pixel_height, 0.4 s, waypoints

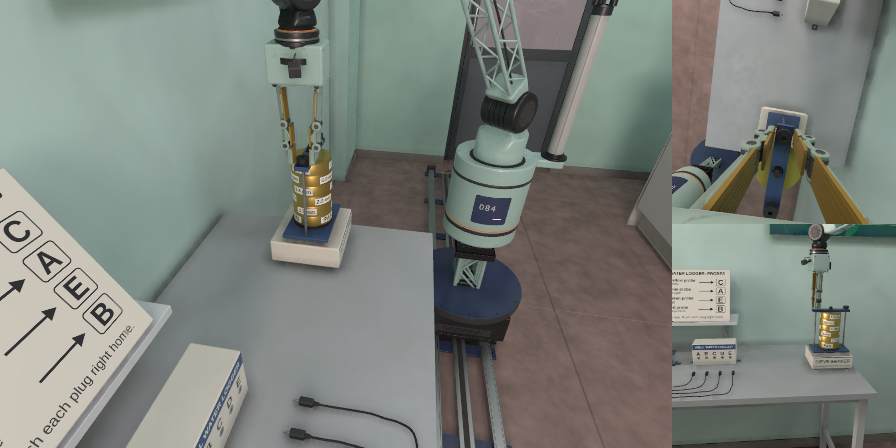R -77 377 867, 0 100 0, -99 0 16, 37. Base. Camera 701, 0 55 83, 100 0 0

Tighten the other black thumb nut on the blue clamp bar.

R301152325500424500500 B501500500
